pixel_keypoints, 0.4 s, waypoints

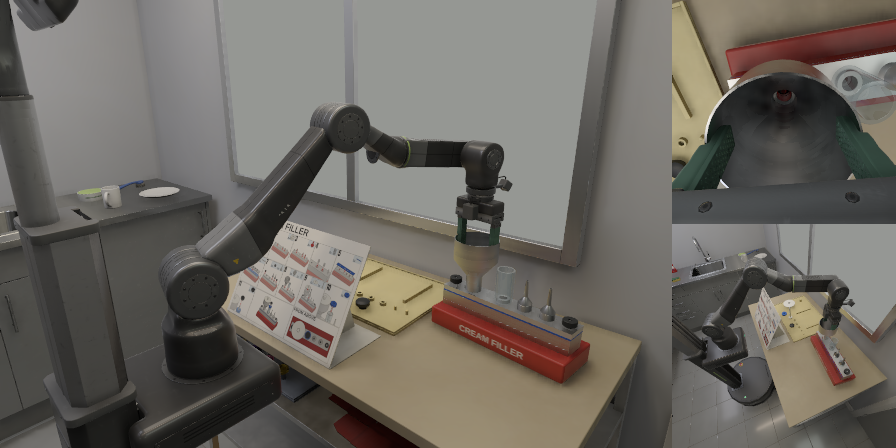R 357 53 1176, 3 95 31, 58 24 -78, 84. Base. Camera 665, -2 -95 -32

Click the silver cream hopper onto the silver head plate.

R641462501621521504656540499 B500501500
